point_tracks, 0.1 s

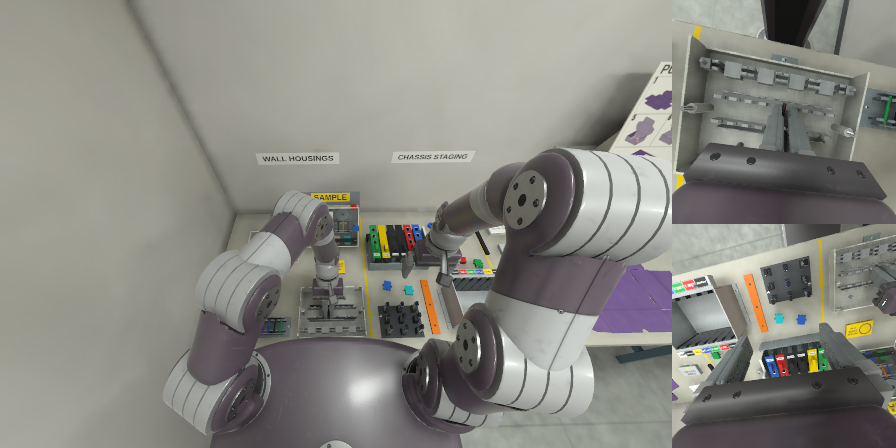R 237 129 652, 0 62 78, -100 0 0, 94. L -24 290 804, 1 90 45, -100 2 -1, 9. Base. Head 0 52. Camera 846, 0 -62 -78
0: (438.1, 246.6, 0.558)
1: (444.5, 270.9, 0.652)
2: (402.1, 271.0, 0.652)
10: (326.8, 281.9, 0.751)
11: (323.3, 310.4, 0.804)
12: (332.0, 310.2, 0.804)
base: (0.000, 0.000, 0.000)
head: (-0.001, 0.899)

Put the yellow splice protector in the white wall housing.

10: (326.2, 279.4, 0.739)
11: (322.7, 308.6, 0.792)
12: (331.7, 308.4, 0.793)
base: (0.000, 0.000, 0.001)
